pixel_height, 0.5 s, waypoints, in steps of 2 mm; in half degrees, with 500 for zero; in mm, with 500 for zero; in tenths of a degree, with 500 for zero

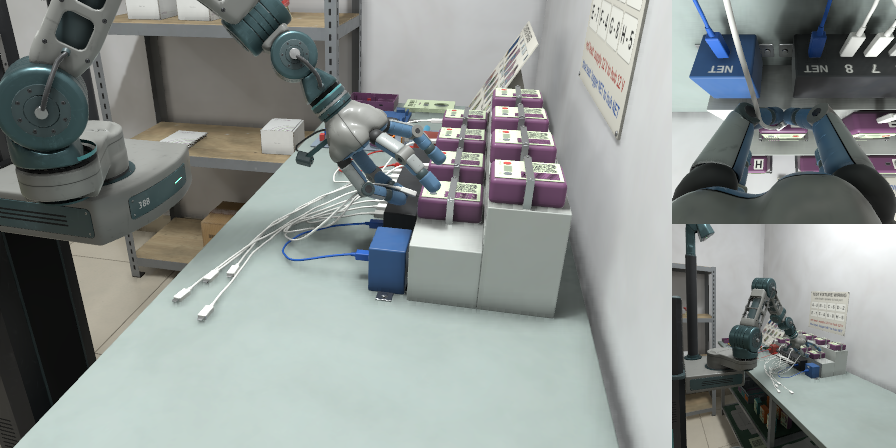R 102 353 853, 64 75 -16, 69 -47 56, 77, tips 0 -13 158, 11 0 158, 0 83 157, -87 0 157. Base. Camera 1276, 0 44 90, 100 1 0

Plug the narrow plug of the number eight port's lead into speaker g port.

R402189461500500500491t500506499i496500500m500496500r504500500 B500500500
